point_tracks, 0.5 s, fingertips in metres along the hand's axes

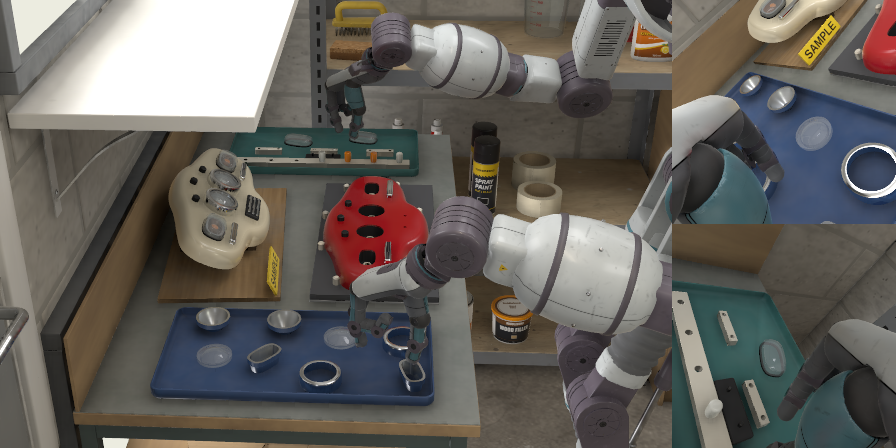R 23 -211 2160, 1 87 49, -65 -36 67, 12, tips 21 35 153, 23 81 155, 9 55 93. L 74 177 1467, 1 88 48, 88 22 -43, 41, tips 22 -16 153, 21 -100 155, 8 -54 93. Base. Camera 925, -1 -88 -48
0: (344.9, 74.5, 2.102)
1: (350.3, 128.7, 2.150)
2: (340.6, 124.4, 2.171)
3 thumb: (0.021, 0.035, 0.153)
4 index: (0.023, 0.081, 0.155)
5 middle: (0.009, 0.055, 0.093)
10: (386.0, 273.5, 1.410)
11: (403.8, 348.2, 1.454)
12: (366.7, 337.1, 1.480)
13 thumb: (0.022, -0.016, 0.153)
14 index: (0.021, -0.100, 0.155)
15 middle: (0.008, -0.054, 0.093)
base: (0.000, 0.000, 0.000)

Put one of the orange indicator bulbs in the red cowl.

0: (357.0, 76.1, 2.093)
1: (363.7, 129.8, 2.144)
2: (350.7, 127.3, 2.157)
3 thumb: (0.021, 0.036, 0.153)
10: (385.9, 273.4, 1.410)
11: (403.8, 348.3, 1.454)
12: (366.6, 337.1, 1.480)
13 thumb: (0.022, -0.015, 0.153)
15 middle: (0.008, -0.054, 0.094)
